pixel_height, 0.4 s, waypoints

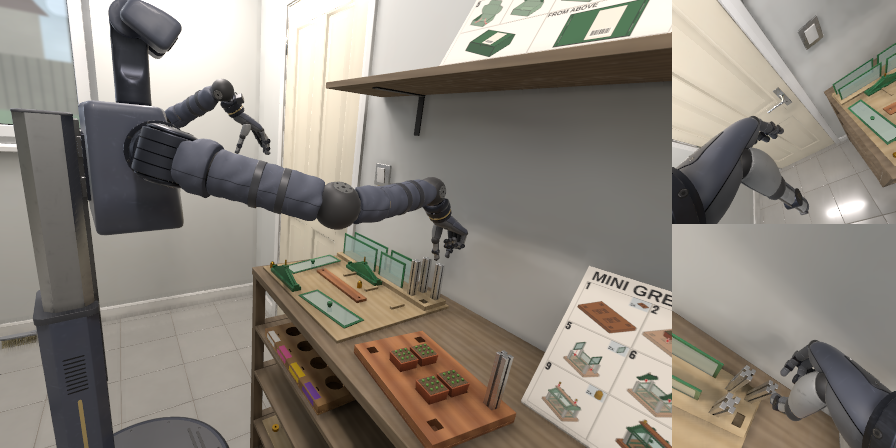R 337 321 929, 2 100 2, 84 -2 54, 17, tips 15 25 124, 15 69 125, 6 43 74, -10 40 66, -22 39 59. L -297 96 1269, 0 100 0, -79 0 -61, 96, tips 15 12 123, 21 -106 124, 4 -106 125, -13 -107 122, -28 -104 102. Base. Camera 484, 2 26 96, 100 -8 0

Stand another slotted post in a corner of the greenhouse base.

R439267122500500499499t500500500i500500500m500500500r500500500l501500499 L252150388 B500500500
